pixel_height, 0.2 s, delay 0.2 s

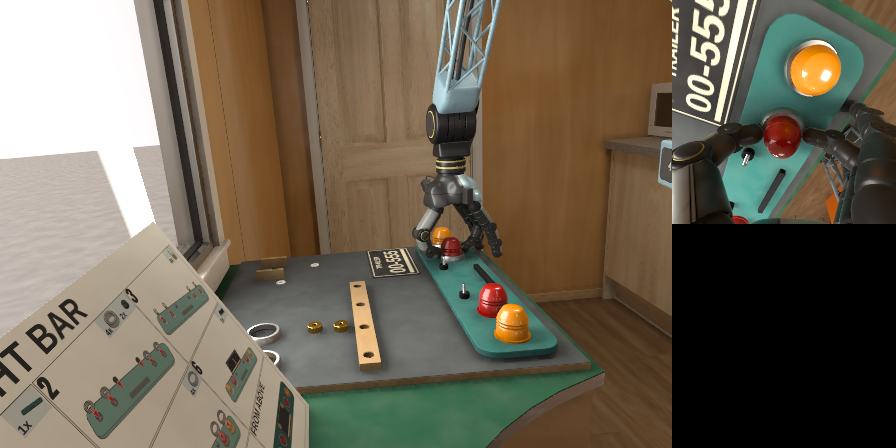R 222 344 963, -1 100 0, 93 1 36, 48, tips 0 -38 159, 30 94 176, 0 33 160, -30 95 176. Base. Camera 381, -2 26 97, 100 9 0

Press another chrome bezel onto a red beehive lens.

R451251039500500500485t500502500i500500500m500496500r500500500 B500500500
